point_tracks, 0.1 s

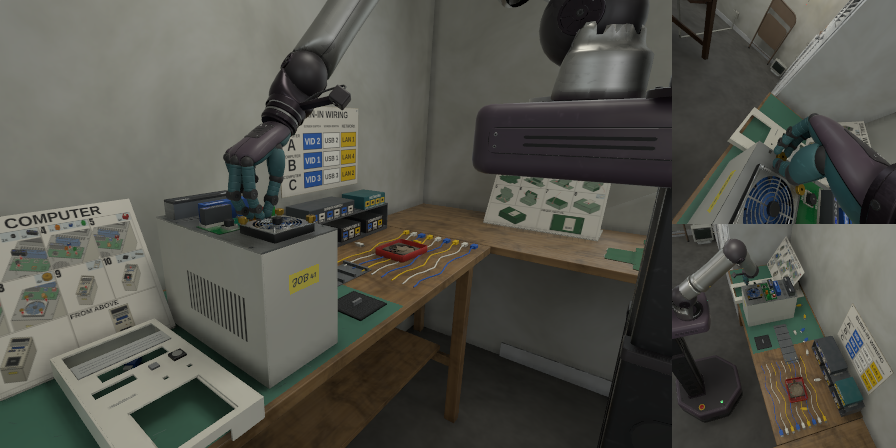R -117 -21 564, -2 96 27, -64 20 -75, 6, tips 17 36 124, 24 55 125, 5 59 125, -10 43 56, -22 42 51. Base. Camera 422, 0 -97 -26
0: (256.3, 129.5, 0.531)
1: (265.8, 208.1, 0.573)
2: (252.6, 211.0, 0.554)
3: (0.017, 0.036, 0.124)
4: (0.024, 0.055, 0.125)
5: (0.005, 0.059, 0.125)
6: (-0.010, 0.043, 0.056)
7: (-0.022, 0.042, 0.051)
base: (0.000, 0.000, 0.000)

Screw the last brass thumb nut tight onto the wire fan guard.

0: (263.2, 130.0, 0.537)
1: (268.2, 207.9, 0.578)
2: (265.8, 210.8, 0.559)
3: (0.015, 0.048, 0.120)
4: (0.023, 0.051, 0.123)
5: (0.005, 0.049, 0.121)
6: (-0.010, 0.044, 0.055)
7: (-0.021, 0.042, 0.051)
